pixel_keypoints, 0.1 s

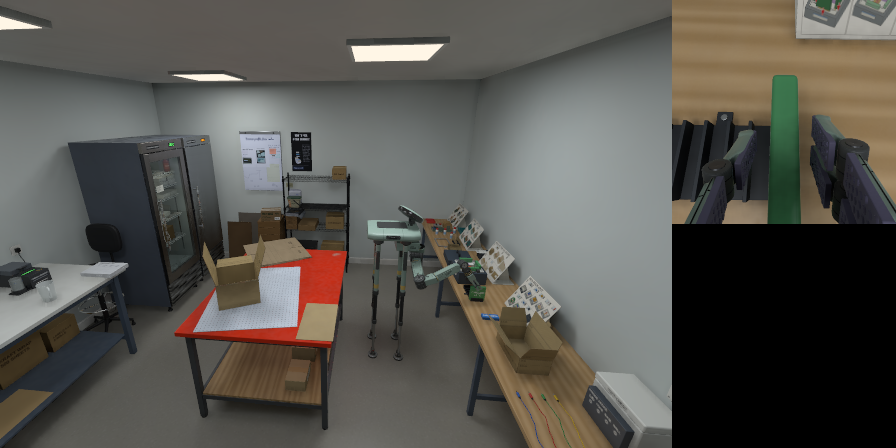R 1166 517 2524, 60 78 20, -10 32 -94, 44. Base. Camera 2255, 0 -94 -33

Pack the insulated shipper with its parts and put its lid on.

R632576500639590494640593506 B500500500
